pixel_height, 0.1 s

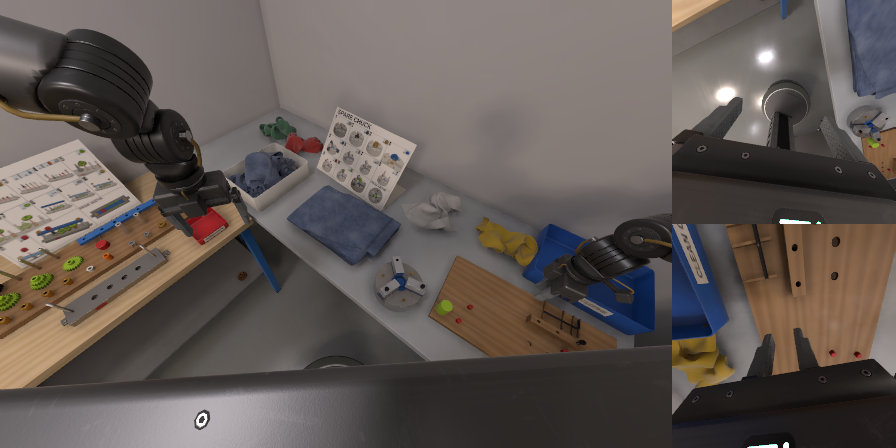R 592 635 232, -1 100 -1, -55 -1 -84, 28. L -259 391 293, 0 100 0, 96 0 28, 110. Base. Camera 761, 0 80 60, 100 0 0

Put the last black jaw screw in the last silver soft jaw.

R557302120501493499500 L216223369 B500500500
